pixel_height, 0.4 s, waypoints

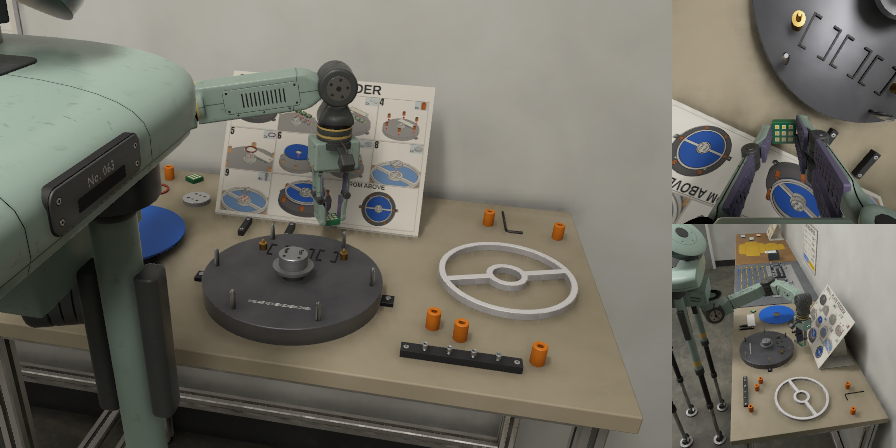R 12 526 1090, 0 100 0, -95 0 -31, 29. Base. Camera 589, 2 45 89, 100 -4 0

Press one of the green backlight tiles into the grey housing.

R329201102500454500490 B500500500
